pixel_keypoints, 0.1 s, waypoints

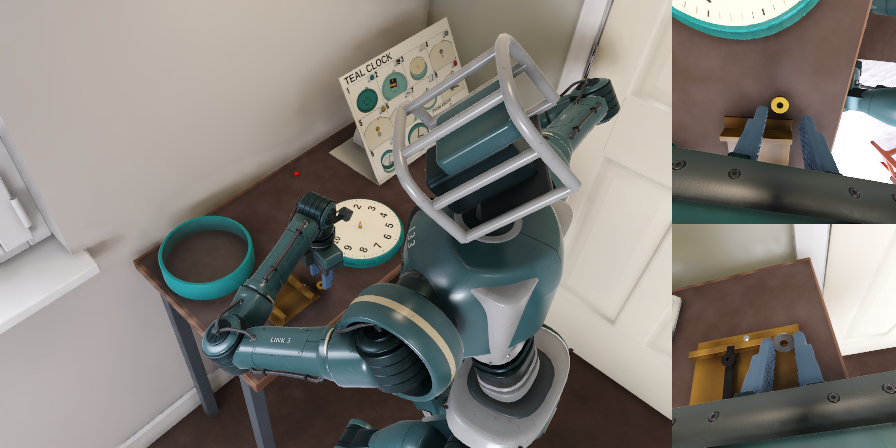R 429 -185 1623, 57 1 82, 71 50 -49, 22. L -33 115 1320, 2 68 74, 57 59 -56, 36. Base. Camera 1093, -1 -68 -74

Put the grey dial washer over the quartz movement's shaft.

R641387499652391498663399500 L482523500 B500500500
